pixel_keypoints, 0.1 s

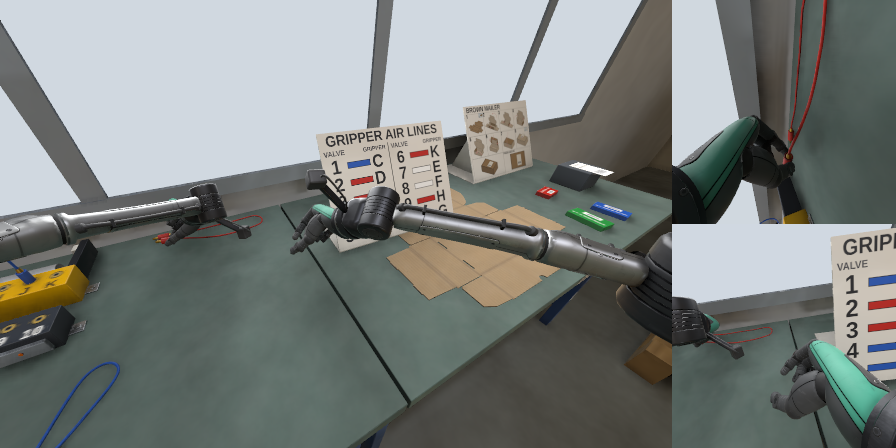R -85 38 512, -67 62 39, -6 -58 81, 17, tips 15 25 124, 15 69 125, 6 43 74, -10 40 66, -21 39 60. L -407 35 597, -73 64 22, 27 57 -78, 2, tips 15 -34 124, 16 -59 126, 7 -44 66, -10 -40 58, -21 -40 53. Base. Camera 430, 1 -82 -58

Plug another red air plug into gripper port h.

R497470500459535494460516505t500500500i500500500m500500500r500499499l501500500 L370456441336505456338498448t502491497i502510497m500499498r500499499l500499499
